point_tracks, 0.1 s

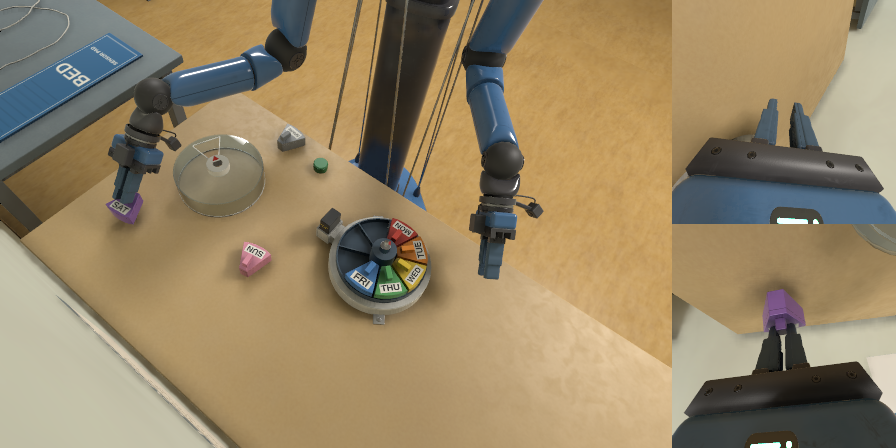R -459 -61 944, -40 88 25, 87 45 -20, 11. L 310 96 888, -9 99 10, 4 10 -99, 21. Base. Camera 1677, 7 -52 -85
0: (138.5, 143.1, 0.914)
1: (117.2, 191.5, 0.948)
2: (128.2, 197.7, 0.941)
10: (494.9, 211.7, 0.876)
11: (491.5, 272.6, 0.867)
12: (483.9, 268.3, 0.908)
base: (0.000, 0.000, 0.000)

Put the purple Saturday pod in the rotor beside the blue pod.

0: (156.5, 147.0, 0.895)
1: (133.8, 195.7, 0.929)
2: (140.6, 200.3, 0.924)
10: (495.1, 211.7, 0.875)
11: (491.7, 272.6, 0.867)
12: (484.0, 268.3, 0.908)
